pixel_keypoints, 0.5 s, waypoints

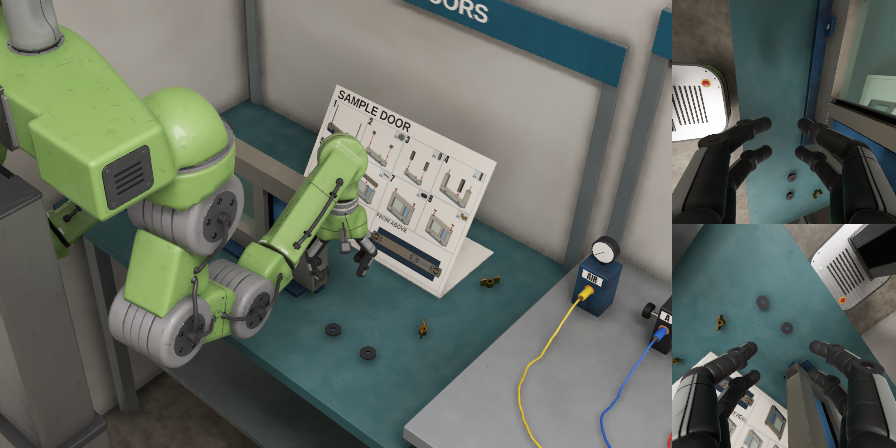R 6 75 1731, -2 72 69, -99 7 -10, 57, tips 19 -37 147, 18 36 147, -18 37 147, -18 -37 147. L -252 33 1848, 26 59 77, 62 -71 33, 28, tips 18 22 147, 18 -22 146, -18 -22 146, -18 21 147. Base. Camera 2121, 1 -77 -64

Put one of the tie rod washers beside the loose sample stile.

R534597534554665527510667530i500500500m500500500r500500500 L347468500378513499363535500t500499500i500499500m500499500r500499500 B500500500
